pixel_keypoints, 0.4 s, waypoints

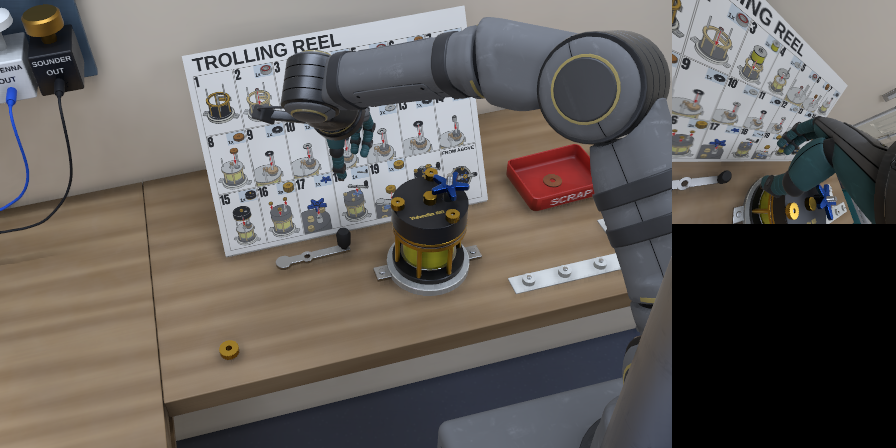R 20 -86 1022, 5 72 70, 44 -64 63, 41, tips 13 13 105, 20 68 105, 5 67 105. Base. Camera 1658, -6 -71 -70

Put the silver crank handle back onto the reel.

R500378567489487573521464553t500503500i500495500m500497500 B500500500
